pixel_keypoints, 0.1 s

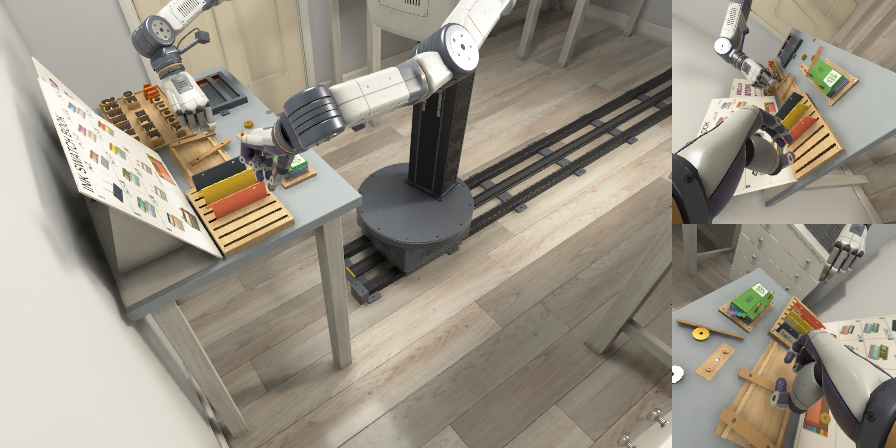R -307 -221 1051, 8 69 72, 60 55 -58, 15, tips 17 25 106, 18 66 107, 6 43 74, -10 40 65, -21 39 59. L -124 -83 821, -26 72 64, 54 66 -53, 12, tips 15 -33 125, 23 -60 125, 6 -61 126, -10 -40 66, -21 -39 59. Base. Camera 1467, -6 -69 -72

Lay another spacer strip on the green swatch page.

R355307524368371519373377524t500502500i499501501m499500501r500500501l499500500 L443348500437441498427423502r500500499l500500500 B500500500
